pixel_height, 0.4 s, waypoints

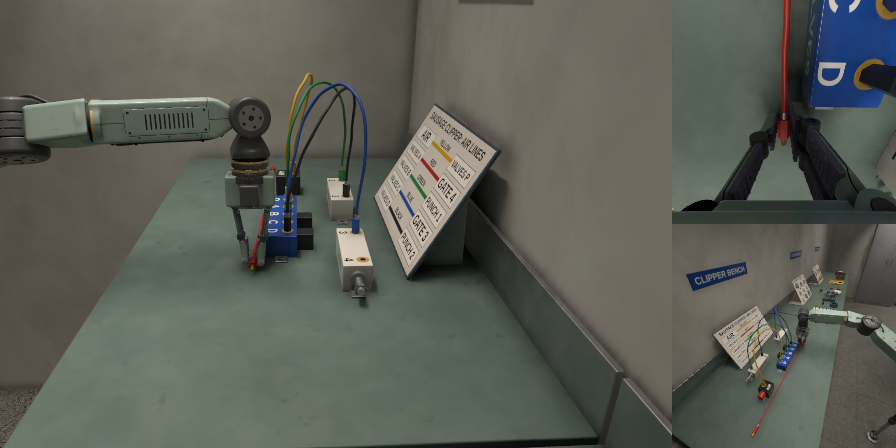R -141 426 892, 1 100 -9, 100 0 9, 14. Base. Camera 452, 1 38 93, 100 -2 0

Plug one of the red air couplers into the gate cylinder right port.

R251220090508502498486 B500500500
